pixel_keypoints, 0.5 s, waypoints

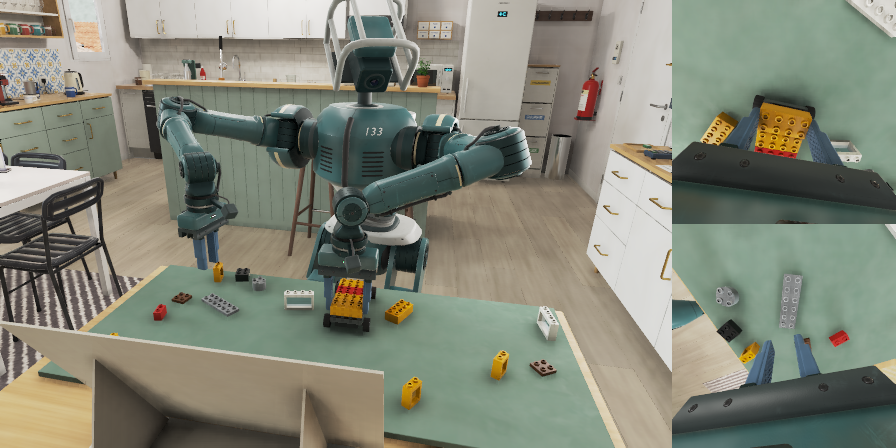R -281 80 991, -1 93 36, -37 33 -87, 29. L 23 162 903, -2 93 37, -98 -8 16, 62. Base. Camera 546, 1 -93 -36

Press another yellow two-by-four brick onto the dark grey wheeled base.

R367476500 L512541501493618501528624503 B500500500
